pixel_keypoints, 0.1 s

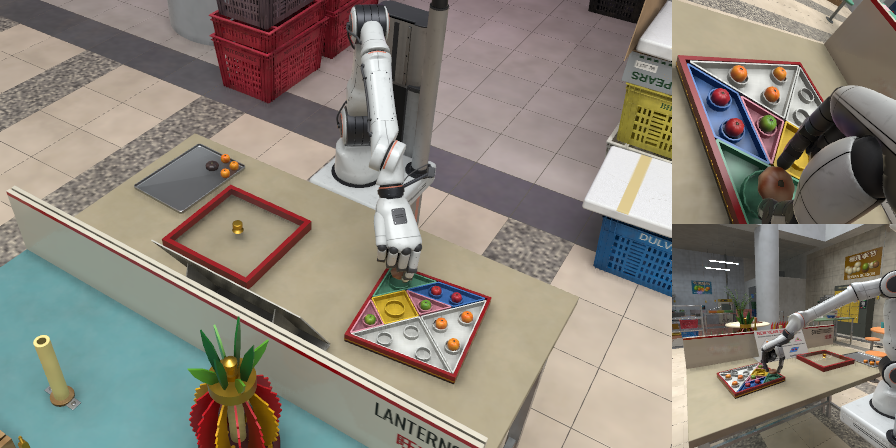R 167 112 1825, -3 75 66, 22 65 -73, 25, tips 22 33 177, 22 95 178, 9 64 89, -14 61 80, -31 60 72. Base. Camera 1348, 2 -75 -66

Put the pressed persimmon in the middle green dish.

R568515504562562500565574506t500504499i500497499m500499503r500500501l501499501 B500500500
